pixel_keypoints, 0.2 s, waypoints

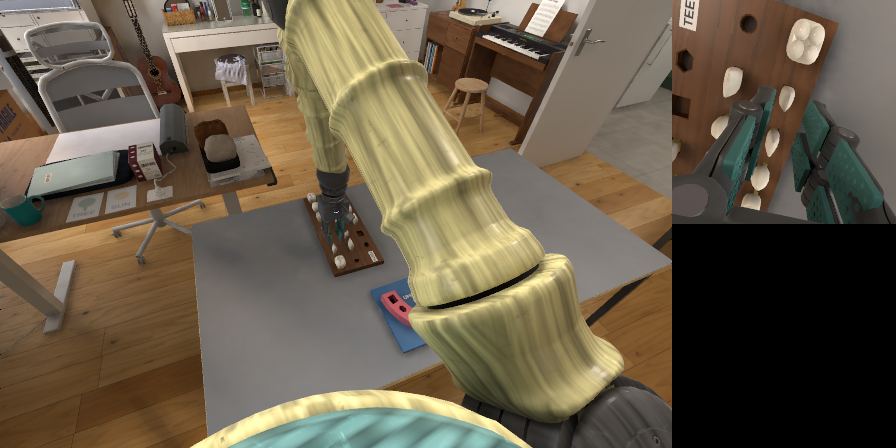R -7 32 980, 0 71 70, -94 23 -24, 26. Base. Head -30 45. Camera 811, 0 -71 -71

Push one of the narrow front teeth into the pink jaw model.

R497474508504513507490519507 B500500500 E499500
